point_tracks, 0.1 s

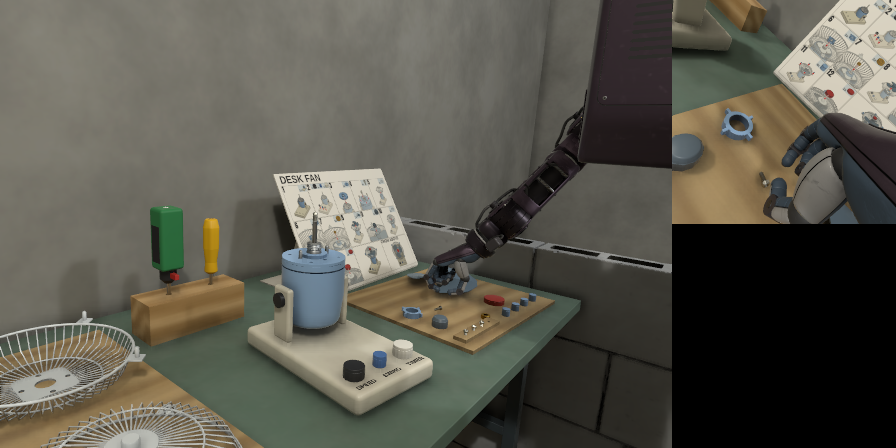R 223 147 951, -14 98 12, -88 -18 45, 6, tips 14 26 91, 15 53 92, 5 37 62, -8 34 55, -18 33 50. Base. Camera 363, 4 -98 -20
0: (452.2, 237.0, 0.937)
1: (448.8, 295.1, 0.945)
2: (436.3, 292.0, 0.957)
3: (0.014, 0.026, 0.091)
4: (0.015, 0.053, 0.092)
5: (0.005, 0.037, 0.062)
6: (-0.008, 0.034, 0.055)
7: (-0.018, 0.033, 0.050)
base: (0.000, 0.000, 0.000)

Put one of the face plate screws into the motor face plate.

0: (453.9, 237.5, 0.937)
1: (448.7, 295.7, 0.943)
2: (437.1, 292.0, 0.958)
